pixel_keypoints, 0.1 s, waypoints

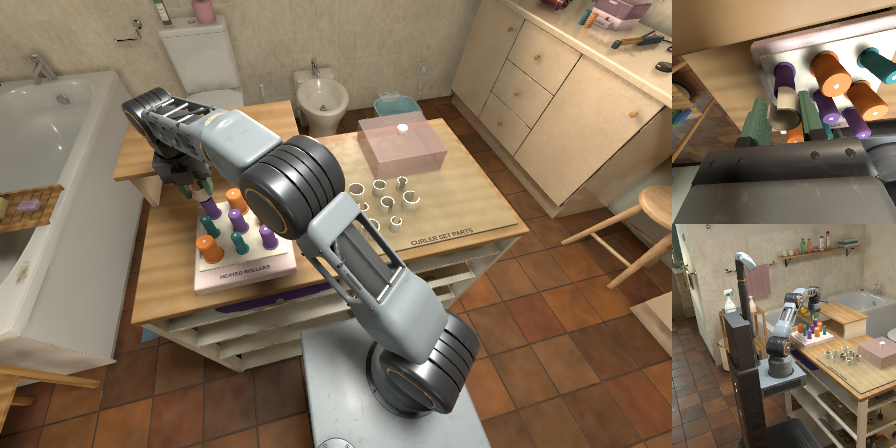R -316 -83 640, 0 58 82, 97 -20 14, 35. Base. Camera 620, 0 -57 -82

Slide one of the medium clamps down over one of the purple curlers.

R342389520361451521370449514 B500500500
